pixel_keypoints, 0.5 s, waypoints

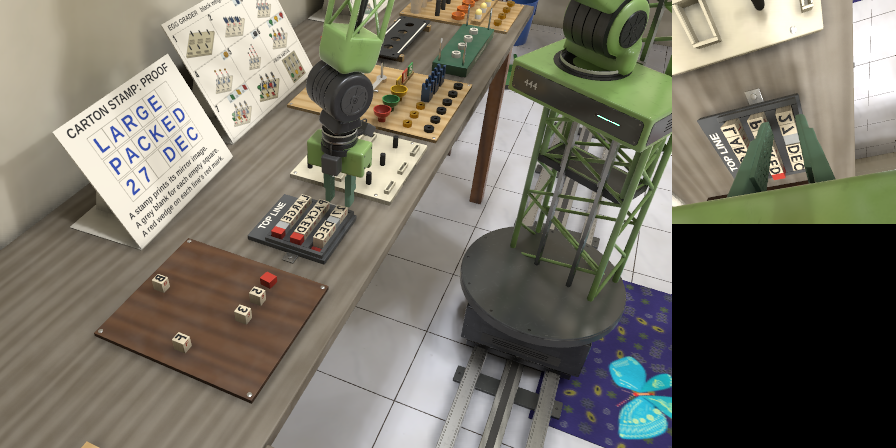R 7 -43 1202, 1 76 65, 90 27 -33, 30. Base. Camera 1611, 0 -77 -64

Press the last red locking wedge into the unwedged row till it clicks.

R427467368435520398458534392
